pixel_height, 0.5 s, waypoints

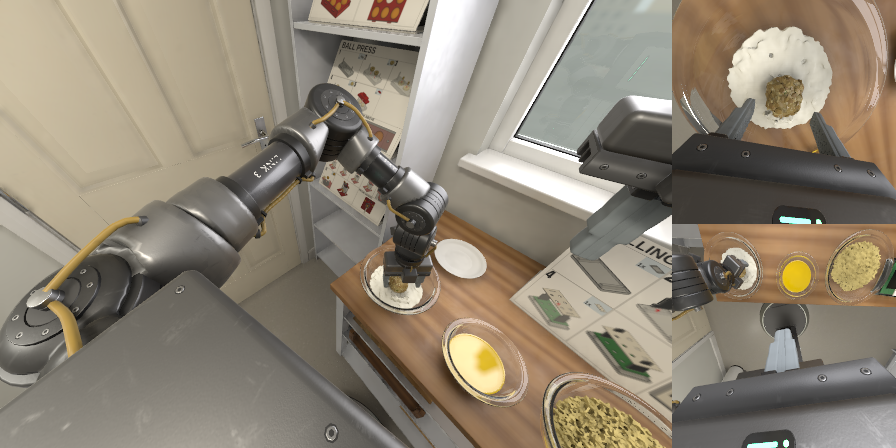R 253 174 142, 0 100 0, 82 0 -57, 0. L 186 572 325, 8 100 1, 100 -8 -4, 78. Base. Head 34 46. Camera 644, 0 72 70, 100 0 0

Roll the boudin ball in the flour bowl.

R589243471500500500501 L400280072539516497500 B500500500 E500500
